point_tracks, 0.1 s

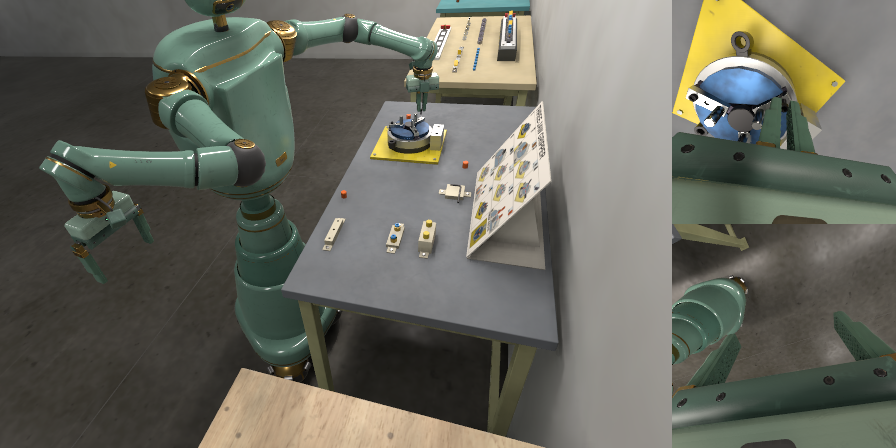R -422 64 830, 10 77 63, -44 60 -67, 110. L 321 -438 1564, 9 77 64, 100 -10 -3, 9. Base. Camera 805, -10 -77 -63
0: (96.2, 207.6, 0.754)
1: (147.9, 235.1, 0.873)
2: (97.1, 277.7, 0.787)
10: (421.7, 75.0, 1.487)
11: (424.2, 106.3, 1.563)
12: (416.6, 107.1, 1.564)
base: (0.000, 0.000, 0.000)

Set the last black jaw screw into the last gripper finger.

0: (96.3, 207.5, 0.754)
1: (147.9, 235.1, 0.873)
2: (97.1, 277.7, 0.787)
10: (422.0, 75.8, 1.486)
11: (423.4, 107.3, 1.562)
12: (418.1, 107.8, 1.562)
